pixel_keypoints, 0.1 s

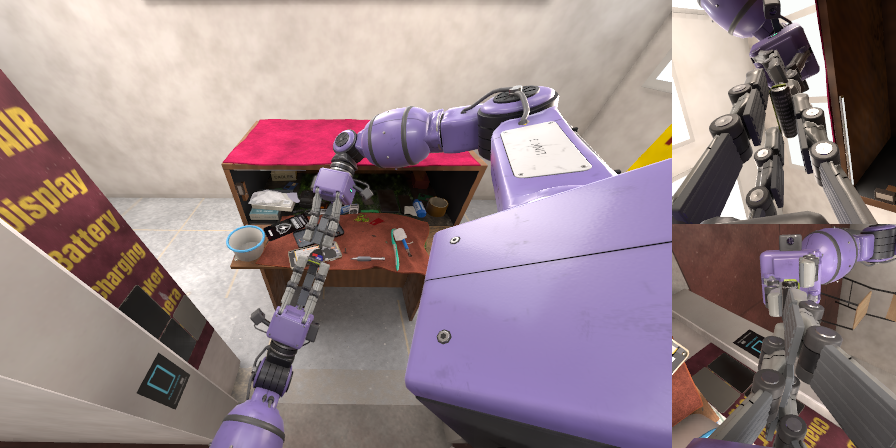R -43 34 557, -32 94 -14, -28 -23 -93, 0. L -55 104 539, 33 -93 16, 4 19 98, 16. Camera 1320, 0 -74 -67

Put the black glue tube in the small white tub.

R498454507486523508479519507 L459639501476563495477564508
